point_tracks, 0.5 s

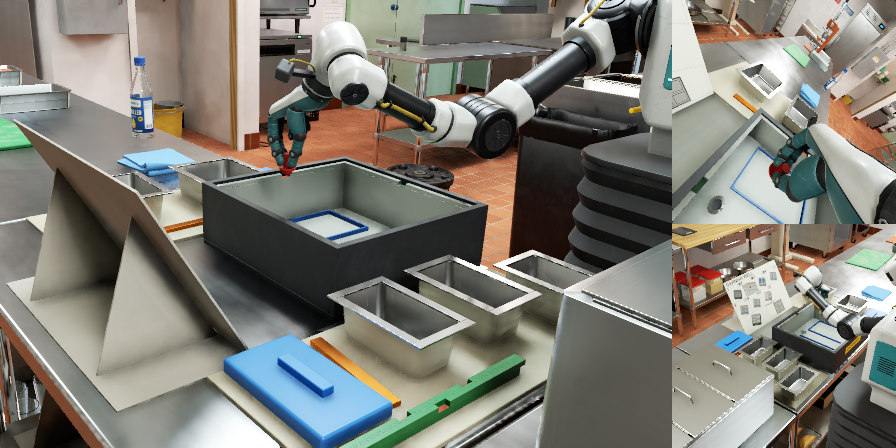R -85 -115 1183, -5 93 35, -71 -28 65, 7, tips 16 35 124, 24 56 125, 6 58 125, -11 43 56, -22 42 51. Base. Camera 1395, 4 -94 -35
0: (288.0, 88.9, 1.140)
1: (291.6, 159.1, 1.174)
2: (281.6, 155.8, 1.191)
3: (0.016, 0.035, 0.124)
4: (0.024, 0.056, 0.125)
5: (0.006, 0.058, 0.125)
6: (-0.011, 0.043, 0.056)
7: (-0.022, 0.042, 0.051)
base: (0.000, 0.000, 0.000)

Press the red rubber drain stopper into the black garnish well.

0: (286.7, 89.3, 1.144)
1: (289.2, 158.9, 1.180)
2: (281.7, 156.4, 1.193)
3: (0.016, 0.048, 0.120)
4: (0.022, 0.048, 0.122)
5: (0.006, 0.051, 0.122)
6: (-0.010, 0.043, 0.056)
base: (0.001, 0.011, -0.003)
